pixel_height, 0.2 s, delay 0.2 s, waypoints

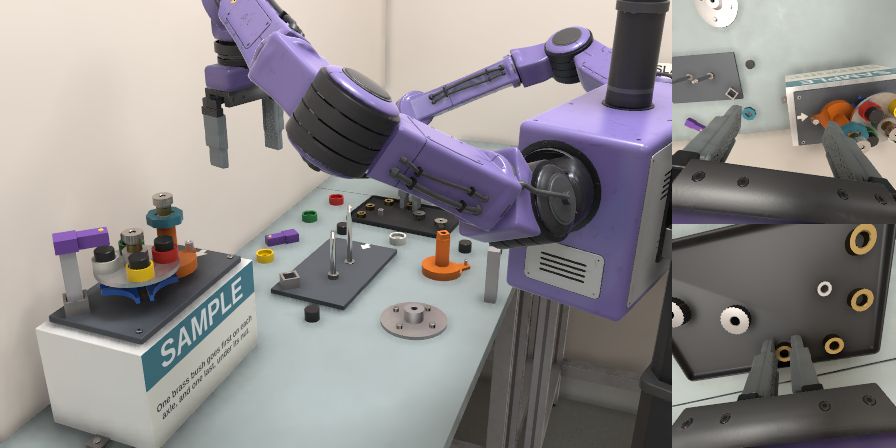R 158 634 1540, 0 100 0, -88 0 47, 18. L -131 329 1009, 0 100 0, -66 0 -75, 94. Base. Camera 653, -1 41 91, 100 1 0

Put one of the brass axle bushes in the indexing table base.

R409202020499499499491 L246148324500500500500 B500500500
